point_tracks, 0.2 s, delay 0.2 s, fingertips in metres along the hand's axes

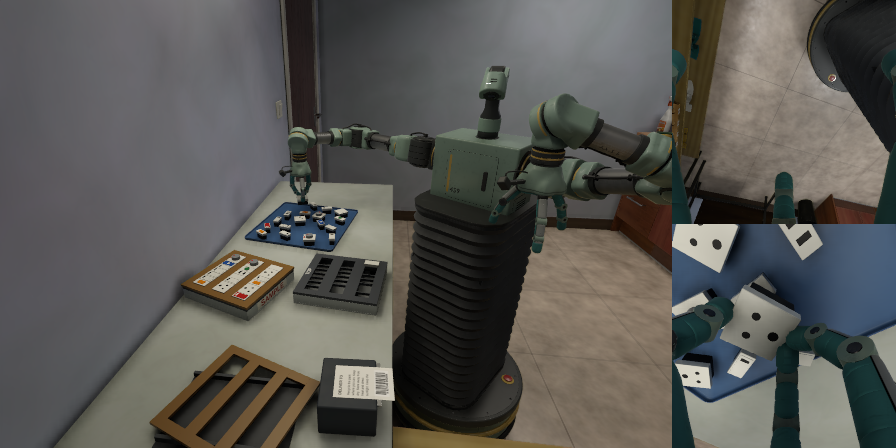R -147 -125 1577, 1 90 43, -20 -42 89, 28, tips 0 -49 147, 6 7 145, -6 7 145. L 428 11 812, 1 90 43, -69 -30 66, 142, tips 0 82 147, 71 -41 147, -71 -41 147. Base. Camera 658, -1 -90 -43
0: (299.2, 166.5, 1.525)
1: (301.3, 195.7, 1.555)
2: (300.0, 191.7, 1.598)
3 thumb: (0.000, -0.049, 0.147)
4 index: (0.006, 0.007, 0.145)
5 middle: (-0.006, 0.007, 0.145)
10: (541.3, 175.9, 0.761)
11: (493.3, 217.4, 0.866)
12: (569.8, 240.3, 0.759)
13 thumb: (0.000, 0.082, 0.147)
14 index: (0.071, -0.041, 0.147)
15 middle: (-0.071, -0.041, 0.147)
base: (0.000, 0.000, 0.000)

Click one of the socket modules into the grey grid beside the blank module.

0: (309.0, 174.6, 1.428)
1: (312.0, 204.8, 1.465)
2: (309.0, 202.0, 1.493)
3 thumb: (0.000, -0.026, 0.143)
4 index: (-0.005, -0.004, 0.136)
5 middle: (0.005, -0.004, 0.136)
10: (541.4, 175.9, 0.761)
11: (493.3, 217.2, 0.866)
12: (569.8, 240.3, 0.759)
